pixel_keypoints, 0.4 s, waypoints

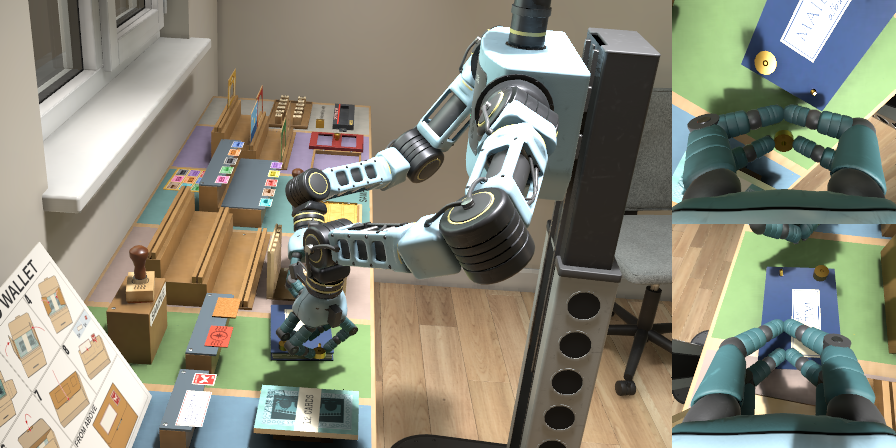R -44 140 1464, 5 94 -33, -99 0 -13, 0, tips 18 -6 130, 19 7 130, -19 8 130, -19 -5 130. L -40 212 1326, -15 83 54, 83 -19 52, 0, tips 19 6 108, 19 -7 108, -19 -17 109, -19 17 108. Base. Camera 795, 6 -90 -42

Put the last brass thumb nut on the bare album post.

R473522501481613501470614501t500501499i500497498m500498499r500503499 L490581531476664524474673519t500499499i500502499m500502499r500498499 B500500500
